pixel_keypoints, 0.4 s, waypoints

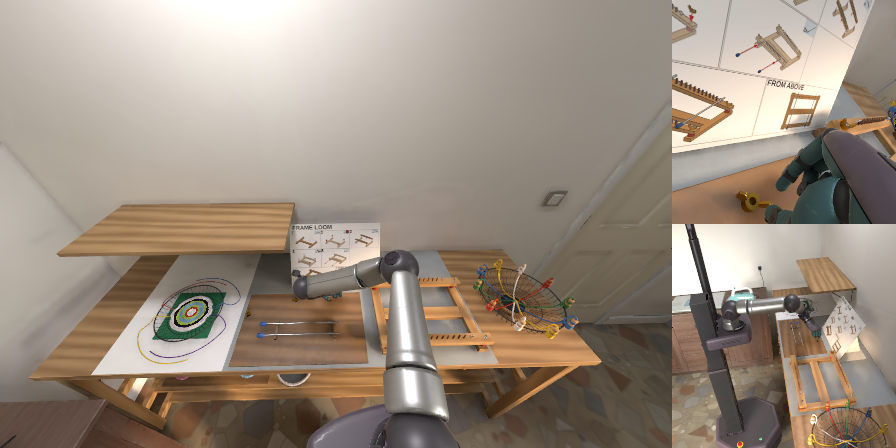R -22 313 976, 8 75 66, 73 -49 47, 7, tips 15 31 124, 16 62 125, 6 44 75, -10 40 66, -21 39 59. Base. Camera 889, 0 -80 -60

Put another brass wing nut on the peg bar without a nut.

R491588517492613517496608517t500500500i500500500m500500500r500500500l501500500 B500500500
